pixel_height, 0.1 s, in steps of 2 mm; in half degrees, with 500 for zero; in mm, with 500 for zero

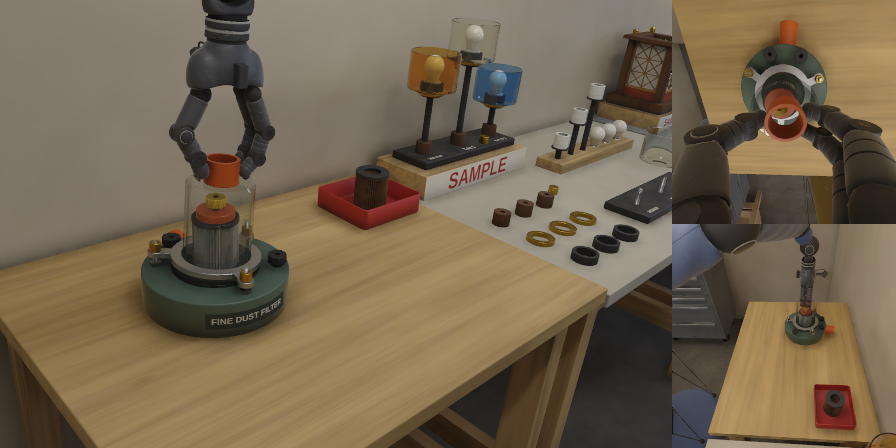R -144 339 896, -4 100 -4, 79 5 61, 42, tips 0 -33 176, 15 32 178, -15 31 178. Camera 1345, 3 43 90, 100 -7 0

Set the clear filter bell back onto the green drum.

R217164503502500497485t500524492i500479493m500482495
